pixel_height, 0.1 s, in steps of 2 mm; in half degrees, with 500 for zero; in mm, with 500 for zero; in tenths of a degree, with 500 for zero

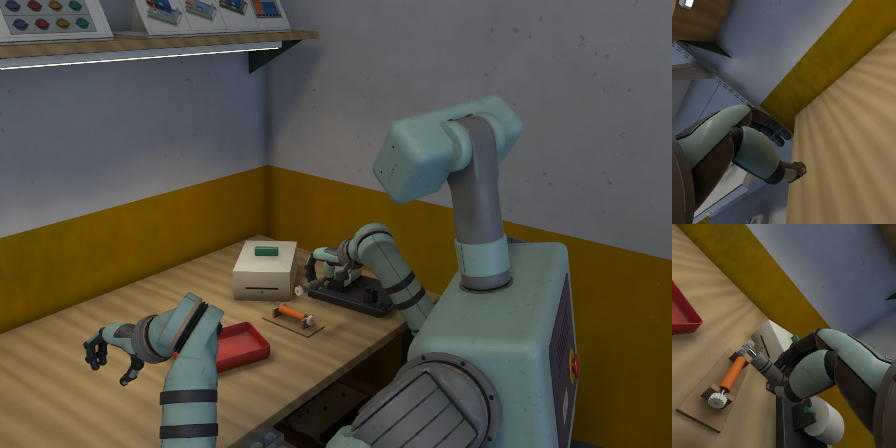R -37 593 1232, -28 93 25, -68 -37 64, 13, tips 13 25 104, 18 50 105, 3 51 105. L -326 525 781, -39 91 17, 83 42 -37, 34, tips 13 -16 104, 18 -62 105, 4 -63 105. Base. Camera 1502, 0 35 94, 100 -1 0

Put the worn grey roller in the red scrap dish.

R296287454497506497488t501516494i499492497m500495497 L111369488500500500501t500500500i500500500m500500500 B500500500
